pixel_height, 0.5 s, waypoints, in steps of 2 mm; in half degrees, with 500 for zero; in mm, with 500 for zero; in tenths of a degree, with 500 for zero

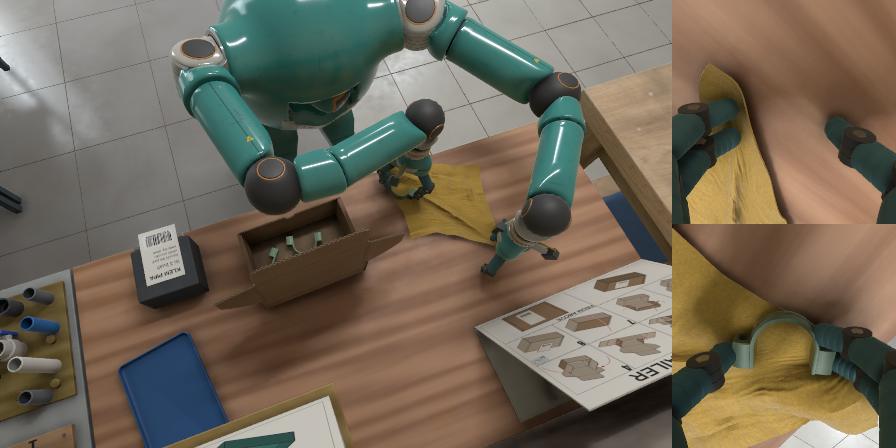R 162 843 419, -2 100 -8, -86 2 51, 58, tips 0 -42 145, 12 27 145, -12 40 146. L 355 849 258, 0 100 2, -51 2 -86, 60, tips 0 38 145, 12 -39 146, -12 -39 147. Base. Camera 1646, 1 93 36, 100 -1 0

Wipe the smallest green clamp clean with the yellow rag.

R398183398501499501485t500536491i500484496m500473495 L499260390498500501499t500501500i500497503m500507500 B500500500
